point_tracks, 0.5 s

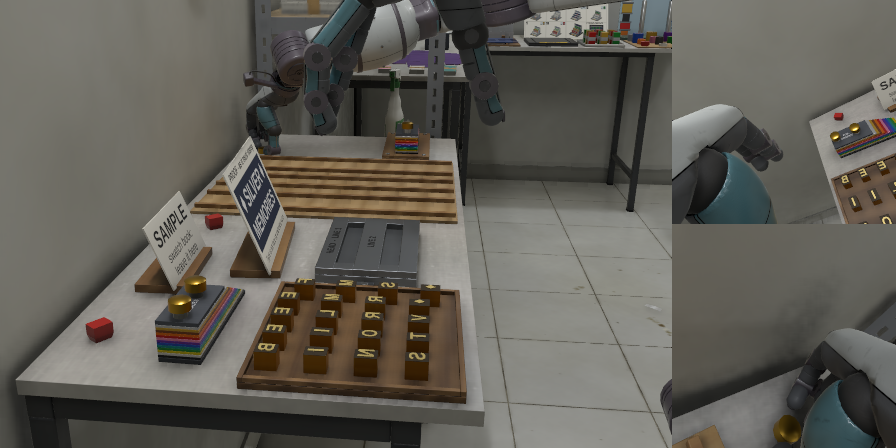R -160 -159 1685, -1 94 33, -46 -30 84, 21, tips 24 29 133, 25 87 134, 9 54 92. L 62 -100 648, 0 94 34, 100 -2 4, 119, tips 22 14 152, 30 -130 154, 6 -130 154. Base. Camera 415, 0 -94 -34
0: (262.0, 98.2, 1.645)
1: (266.6, 153.9, 1.668)
2: (259.6, 149.8, 1.702)
3: (0.024, 0.029, 0.133)
4: (0.025, 0.087, 0.134)
5: (0.009, 0.054, 0.092)
10: (411.7, -42.0, 0.607)
11: (487.8, 105.2, 0.651)
12: (326.5, 107.5, 0.645)
13: (0.022, 0.014, 0.152)
14: (0.030, -0.130, 0.154)
15: (0.006, -0.130, 0.154)
base: (0.000, 0.000, 0.000)

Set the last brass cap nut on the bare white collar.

0: (261.9, 98.0, 1.645)
1: (266.0, 153.4, 1.671)
2: (260.3, 150.1, 1.699)
3: (0.024, 0.034, 0.133)
4: (0.025, 0.082, 0.135)
5: (0.009, 0.054, 0.093)
10: (411.4, -41.7, 0.608)
11: (487.3, 105.5, 0.652)
12: (326.1, 107.6, 0.645)
